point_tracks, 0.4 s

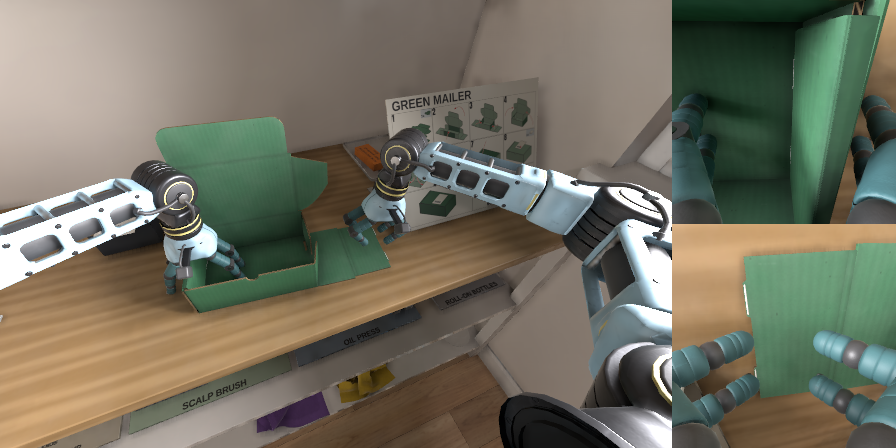R 79 35 627, -17 72 67, -95 5 -30, 37, tips 19 -27 111, 19 27 111, -19 26 110, -19 -26 111. L -263 104 570, -4 72 70, -97 15 -21, 112, tips 19 66 131, 19 -66 132, -19 -66 132, -19 66 131. Base. Camera 493, 0 -71 -70
0: (386.1, 196.8, 0.547)
1: (381.7, 237.8, 0.636)
2: (358.5, 239.6, 0.618)
3: (0.019, -0.027, 0.111)
4: (0.019, 0.027, 0.111)
5: (-0.019, 0.026, 0.110)
6: (-0.019, -0.026, 0.111)
10: (186.7, 233.2, 0.486)
11: (171.1, 280.1, 0.556)
12: (239.7, 267.9, 0.584)
13: (0.019, 0.066, 0.131)
14: (0.019, -0.066, 0.132)
15: (-0.019, -0.066, 0.132)
16: (-0.019, 0.066, 0.131)
base: (0.000, 0.000, 0.000)

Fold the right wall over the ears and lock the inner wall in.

0: (388.2, 199.6, 0.554)
1: (383.6, 239.8, 0.643)
2: (360.9, 241.6, 0.626)
3: (0.018, -0.027, 0.111)
4: (0.019, 0.028, 0.111)
5: (-0.019, 0.026, 0.111)
6: (-0.019, -0.027, 0.111)
10: (191.1, 235.6, 0.492)
11: (172.8, 281.6, 0.560)
12: (241.2, 270.6, 0.590)
14: (0.019, -0.067, 0.131)
15: (-0.019, -0.069, 0.130)
